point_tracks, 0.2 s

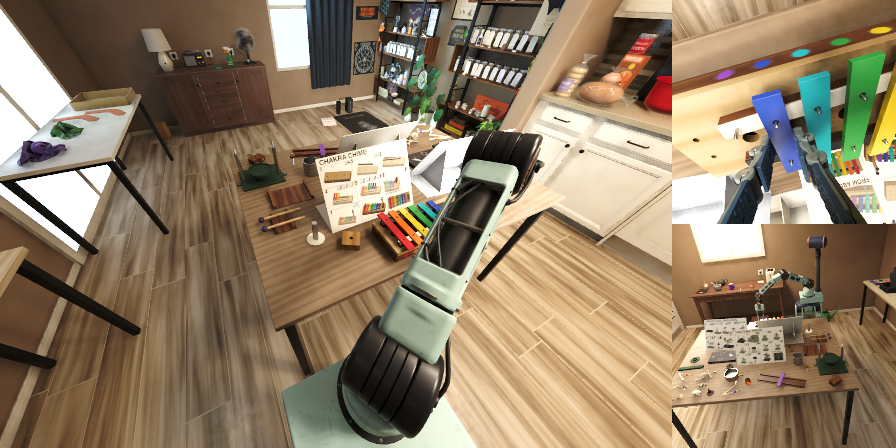R 433 -50 894, -22 29 93, -90 30 -30, 27. Base. Camera 1493, 0 -70 -71
0: (466.6, 198.9, 0.782)
1: (448.0, 208.9, 0.901)
2: (439.1, 212.3, 0.887)
base: (0.000, 0.000, 0.000)

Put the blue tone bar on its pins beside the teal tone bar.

0: (466.5, 199.1, 0.782)
1: (445.4, 209.9, 0.897)
2: (441.6, 211.4, 0.891)
